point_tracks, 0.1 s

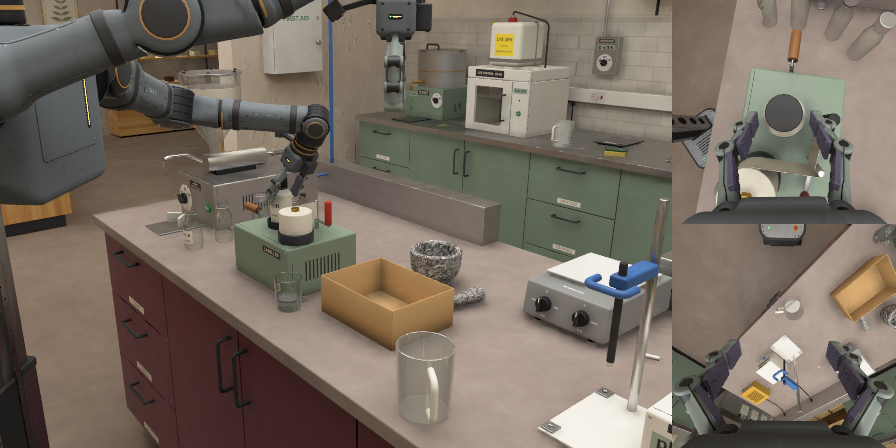R 83 -167 905, 1 95 31, 13 -31 94, 106. L -133 -79 1627, -38 69 61, 69 -23 69, 69. Camera 1550, -1 -95 -31
0: (395.8, 15.5, 0.868)
1: (391.9, 111.1, 0.846)
2: (395.7, 99.2, 0.965)
10: (298.8, 156.2, 1.553)
11: (295.3, 188.7, 1.657)
12: (269.2, 195.6, 1.596)

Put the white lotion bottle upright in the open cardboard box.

0: (395.8, 15.6, 0.868)
1: (391.8, 111.2, 0.845)
2: (395.6, 99.3, 0.964)
10: (295.6, 164.7, 1.569)
11: (292.0, 196.4, 1.673)
12: (266.2, 203.5, 1.611)
